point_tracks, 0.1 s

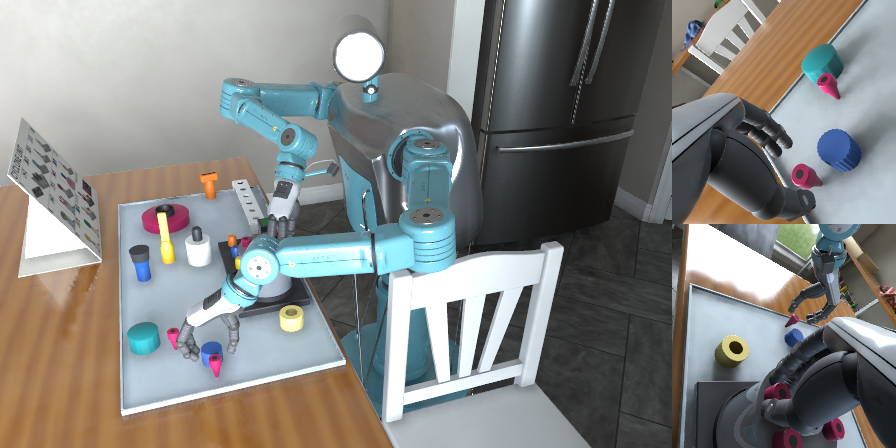R -111 42 1279, -2 89 46, -37 43 -83, 16, tips 14 30 124, 21 60 125, 4 63 125. L -227 231 1088, 1 87 49, 99 -7 12, 49, tips 15 -15 124, 21 -79 125, 4 -80 126. Base. Camera 804, 0 -87 -49
0: (282.8, 192.1, 1.223)
1: (287.8, 238.5, 1.294)
2: (280.4, 246.1, 1.264)
3: (0.014, 0.030, 0.124)
4: (0.021, 0.060, 0.125)
5: (0.004, 0.063, 0.125)
10: (204.7, 295.0, 1.029)
11: (231.1, 346.0, 1.092)
12: (193.0, 349.7, 1.083)
13: (0.015, -0.015, 0.124)
14: (0.021, -0.079, 0.125)
15: (0.004, -0.080, 0.126)
base: (0.000, 0.000, 0.000)

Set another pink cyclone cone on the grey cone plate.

0: (282.6, 192.0, 1.223)
1: (287.8, 238.1, 1.295)
2: (279.9, 246.3, 1.263)
3: (0.014, 0.028, 0.124)
4: (0.021, 0.061, 0.125)
5: (0.004, 0.064, 0.125)
10: (205.7, 301.8, 1.037)
11: (226.4, 352.6, 1.098)
12: (199.5, 355.2, 1.092)
13: (0.015, -0.026, 0.124)
14: (0.021, -0.067, 0.125)
15: (0.004, -0.067, 0.126)
